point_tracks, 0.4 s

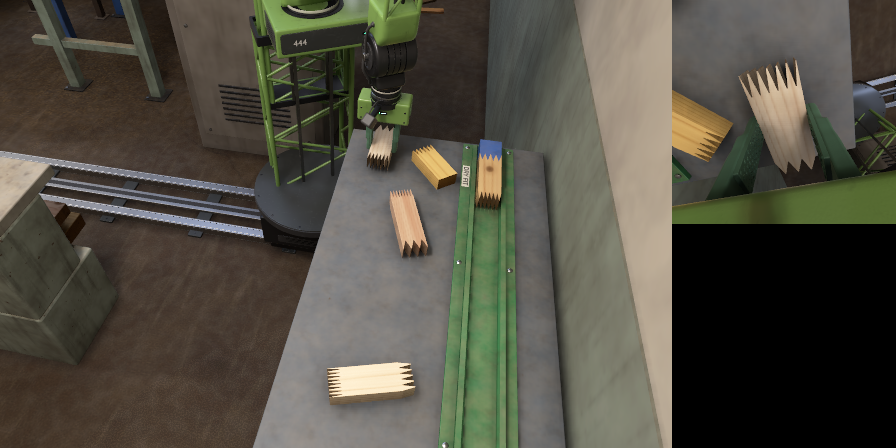R 107 -178 1183, 1 67 74, -97 -17 17, 47. Base. Camera 793, -1 -67 -74
0: (384.1, 103.0, 1.094)
1: (395.1, 148.7, 1.178)
2: (366.8, 144.4, 1.189)
base: (0.000, 0.000, 0.000)

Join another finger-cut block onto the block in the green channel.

0: (392.2, 89.8, 1.051)
1: (399.4, 139.3, 1.132)
2: (377.2, 133.0, 1.148)
